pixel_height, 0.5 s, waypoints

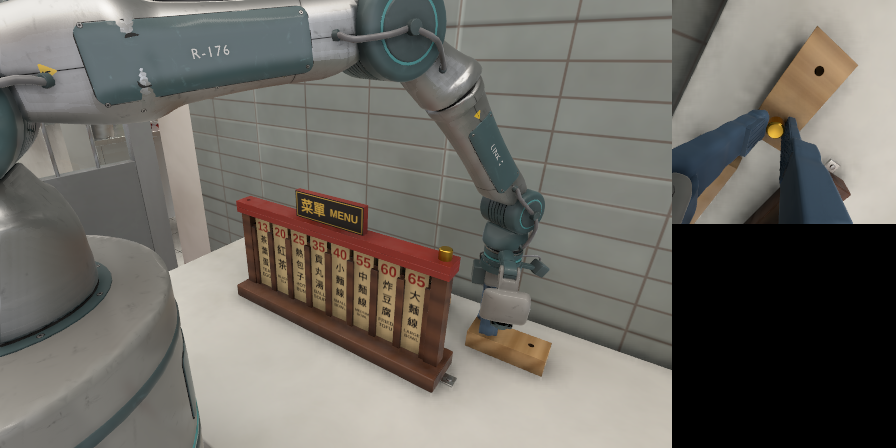R 292 486 607, -1 100 0, -28 -1 -96, 21. Base. Camera 534, 0 40 92, 100 0 0

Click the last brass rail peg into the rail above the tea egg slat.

R489313079500500500479 B500500500
